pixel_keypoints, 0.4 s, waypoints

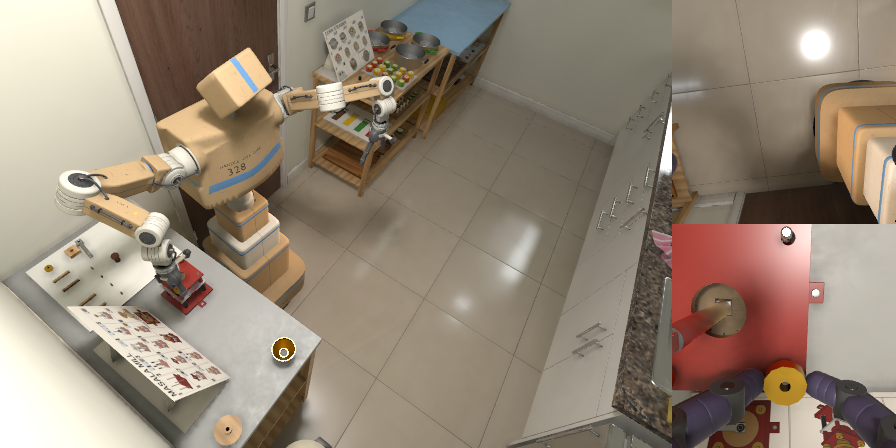R -523 213 1232, -10 60 80, 80 53 -29, 23, tips 0 -20 146, 0 20 147. L 153 -292 1566, -10 60 79, -63 57 -52, 126, tips 0 75 146, 0 -74 147. Base. Camera 1305, 10 -60 -79

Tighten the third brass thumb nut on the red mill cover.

R332568500333597489350593510t500499500i500500499 L541361500525407500545383500
